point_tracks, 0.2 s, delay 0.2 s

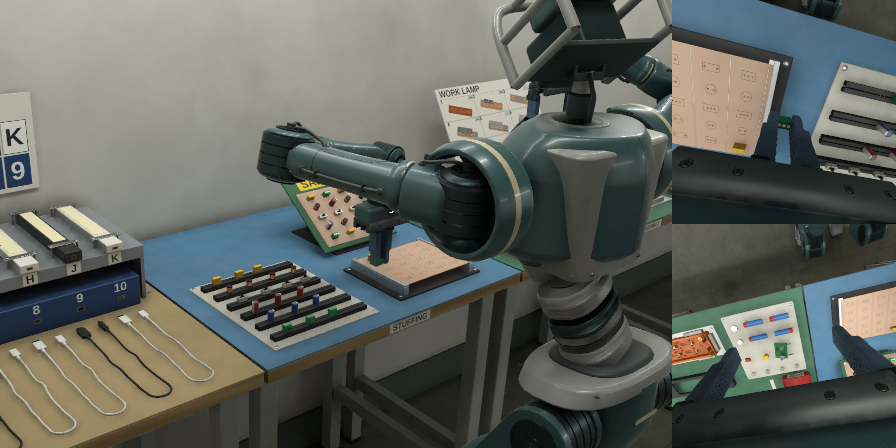R 453 -209 1725, -3 93 37, -77 21 -60, 110. L 88 69 1644, -4 93 36, -77 20 -61, 15. Base. Camera 732, 3 -93 -37
0: (555.7, 68.0, 1.681)
1: (566.5, 120.4, 1.765)
2: (529.0, 128.8, 1.686)
10: (382.0, 201.3, 1.601)
11: (372.1, 259.2, 1.633)
12: (384.6, 255.3, 1.654)
base: (0.000, 0.000, 0.000)

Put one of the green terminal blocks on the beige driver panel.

0: (555.7, 68.1, 1.682)
1: (566.5, 120.5, 1.765)
2: (529.0, 128.8, 1.686)
10: (401.2, 188.5, 1.677)
11: (391.8, 243.8, 1.711)
12: (402.7, 240.4, 1.730)
